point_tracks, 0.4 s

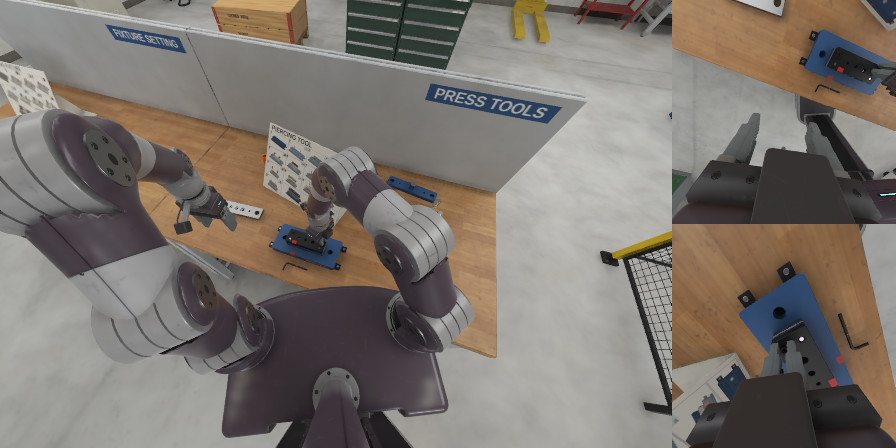R -55 61 863, 1 50 86, -64 67 -39, 10. L -330 -2 638, -1 50 87, 99 15 -8, 66. Base. Camera 865, 0 -50 -86
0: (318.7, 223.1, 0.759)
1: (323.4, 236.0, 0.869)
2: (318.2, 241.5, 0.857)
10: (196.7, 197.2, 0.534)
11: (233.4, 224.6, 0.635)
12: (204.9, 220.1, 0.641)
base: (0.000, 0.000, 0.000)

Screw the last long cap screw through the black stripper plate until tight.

0: (318.6, 223.0, 0.759)
1: (324.7, 234.7, 0.871)
2: (316.9, 242.9, 0.854)
10: (196.8, 197.2, 0.534)
11: (233.4, 224.6, 0.635)
12: (204.9, 220.1, 0.641)
